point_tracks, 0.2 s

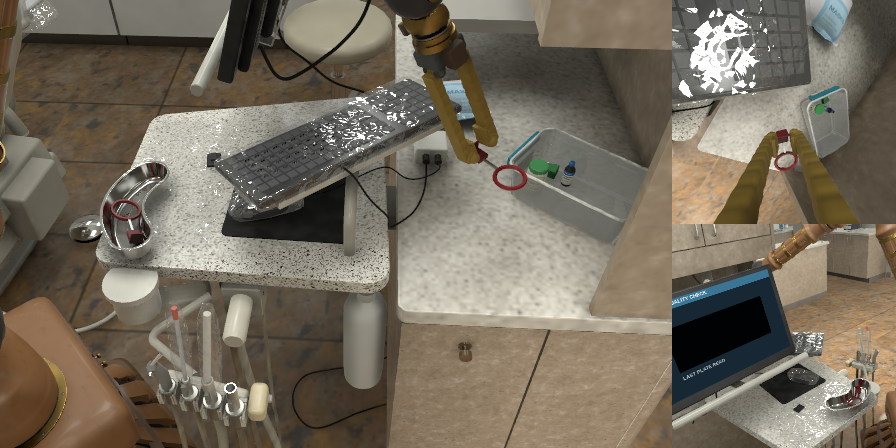R 247 -142 1162, 42 64 64, 73 -66 18, 23. Camera 908, -1 -70 -71
0: (454.6, 89.6, 1.085)
1: (466.8, 150.2, 1.158)
2: (483.9, 134.5, 1.166)

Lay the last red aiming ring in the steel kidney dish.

0: (432.3, 84.4, 1.060)
1: (446.7, 144.4, 1.134)
2: (455.3, 137.7, 1.138)
